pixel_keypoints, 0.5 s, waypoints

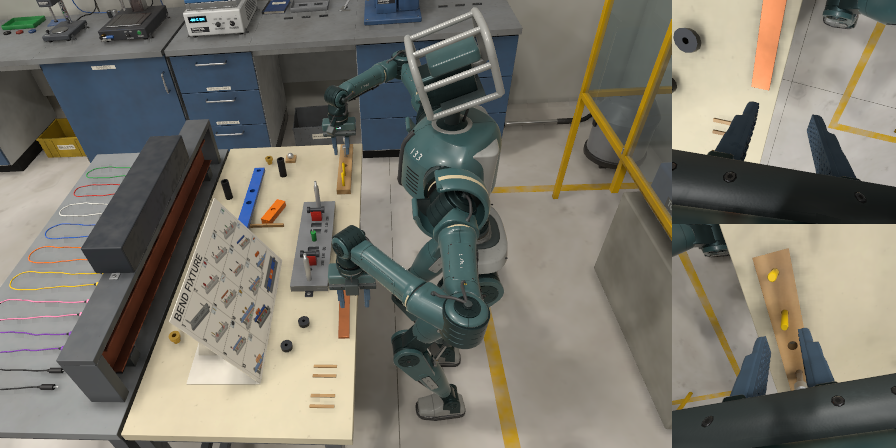R 20 -258 1717, 10 74 66, -99 3 11, 30. L 47 195 1221, 8 74 67, 100 -4 -8, 50. Base. Camera 1099, -9 -74 -67

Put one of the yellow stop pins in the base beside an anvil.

R504368527514410526500411526 L515566500 B500500500
